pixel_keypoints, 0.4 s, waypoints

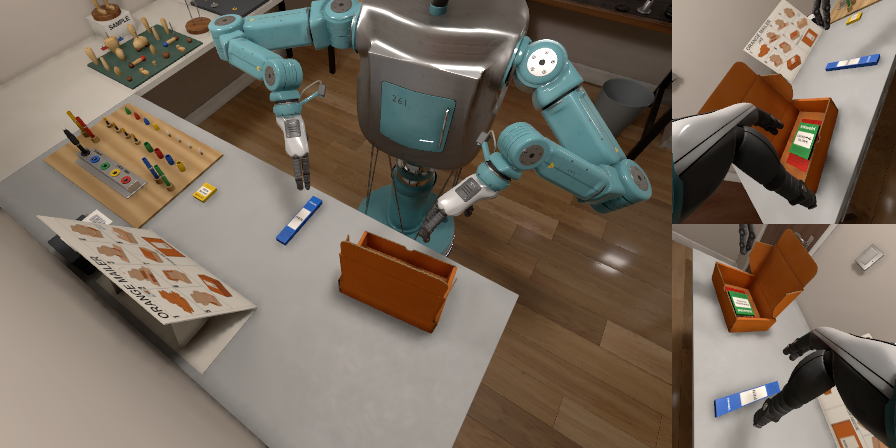R -82 -140 889, 5 55 83, 12 83 -55, 94, tips 15 -8 124, 21 102 126, 4 102 125. L 245 -2 780, 5 55 83, 89 -40 22, 96, tips 15 12 123, 21 -106 124, 4 -106 126. Base. Camera 853, -5 -55 -83

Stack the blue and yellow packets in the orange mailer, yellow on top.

R459362501465390503468444498t500500500i500500500m500500500 L621446500629482500586513500t500500500i500501500m500500500 B498483408
